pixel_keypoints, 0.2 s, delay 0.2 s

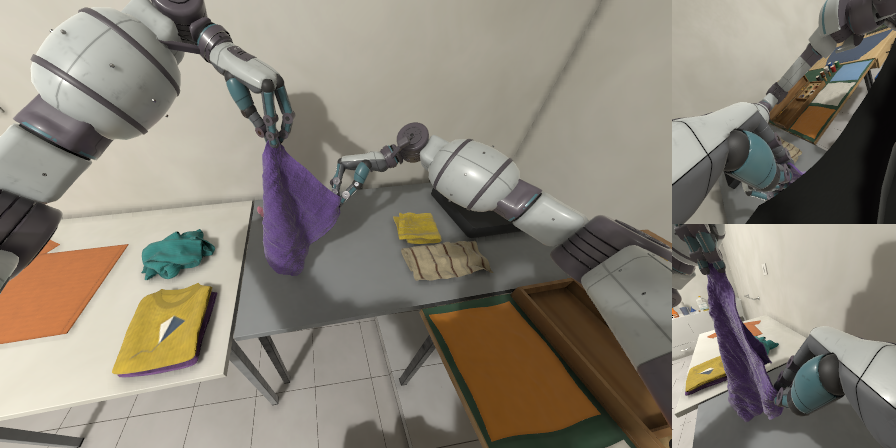R 8 -78 655, -45 88 12, -82 -46 33, 0, tips 22 48 154, 30 65 156, 6 60 153. L -133 -183 474, 17 76 62, -93 -9 36, 0, tips 19 -49 154, 29 -62 155, 4 -61 154. Base. Head -10 42. Camera 1414, 0 -74 -67

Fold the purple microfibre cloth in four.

R533388461515447484510443488t504537483i499474487m501490494 L413282549430377544439377541t507463483i499525489m503510495 B500500500 E500500
